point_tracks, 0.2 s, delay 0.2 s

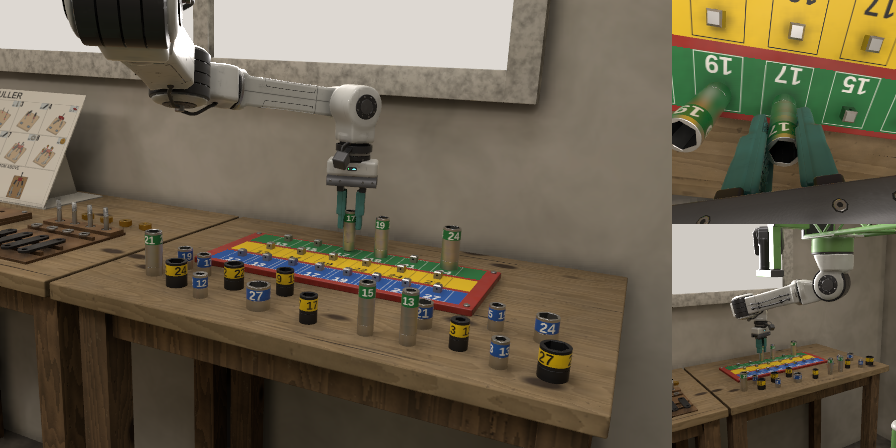R 27 -4 1280, -5 97 23, -99 -7 9, 23. Base. Camera 356, 4 -97 -24
0: (352.4, 159.6, 1.252)
1: (360.1, 221.7, 1.278)
2: (338.0, 220.1, 1.282)
base: (0.000, 0.000, 0.000)

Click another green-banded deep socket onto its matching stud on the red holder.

0: (351.5, 168.6, 1.255)
1: (353.9, 230.0, 1.282)
2: (343.5, 229.3, 1.284)
